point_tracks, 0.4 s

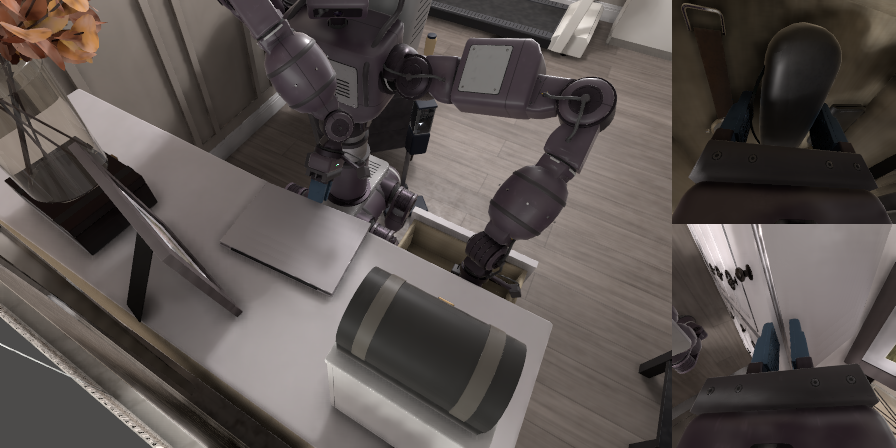R -42 -71 948, -25 89 37, -37 27 -89, 17. L 305 194 974, -17 78 60, -50 46 -74, 69. Camera 1829, -1 -58 -82
0: (329.7, 146.1, 0.903)
1: (320.5, 192.4, 0.965)
2: (314.3, 195.4, 0.932)
10: (475.9, 266.7, 0.902)
11: (452.4, 312.2, 0.941)
12: (461.9, 290.5, 1.007)

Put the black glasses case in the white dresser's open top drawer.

0: (329.7, 145.9, 0.903)
1: (320.6, 192.3, 0.965)
2: (314.3, 195.3, 0.932)
10: (474.7, 268.3, 0.910)
11: (451.7, 312.8, 0.951)
12: (460.7, 292.4, 1.013)
